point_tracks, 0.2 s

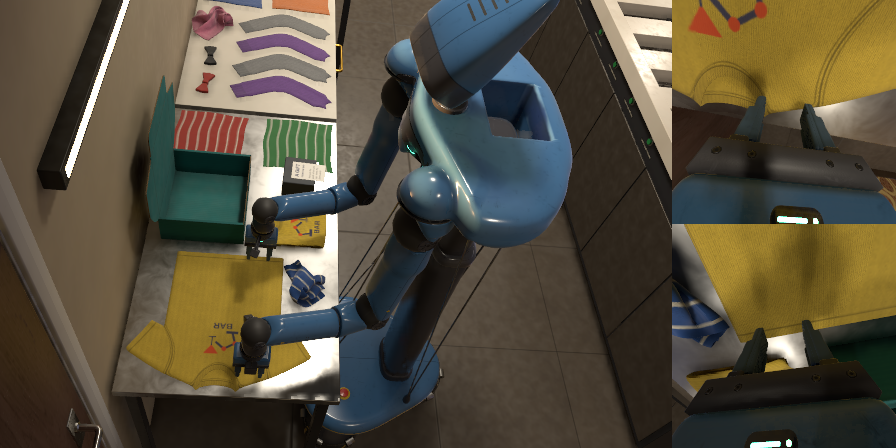R -241 96 1931, -18 60 78, -98 -10 -15, 50. L -238 402 1698, -18 60 78, 98 10 15, 50. Base. Camera 1653, 13 -60 -79
0: (260.9, 231.1, 1.837)
1: (268.9, 254.8, 1.936)
2: (246.4, 252.7, 1.926)
10: (251.5, 350.5, 1.604)
11: (260.8, 370.8, 1.703)
12: (235.2, 369.2, 1.692)
base: (0.000, 0.000, 0.000)

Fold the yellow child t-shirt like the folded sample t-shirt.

0: (259.0, 234.3, 1.850)
1: (268.7, 257.6, 1.948)
2: (246.4, 256.1, 1.940)
10: (249.4, 352.8, 1.616)
11: (260.7, 372.5, 1.714)
12: (235.3, 371.4, 1.706)
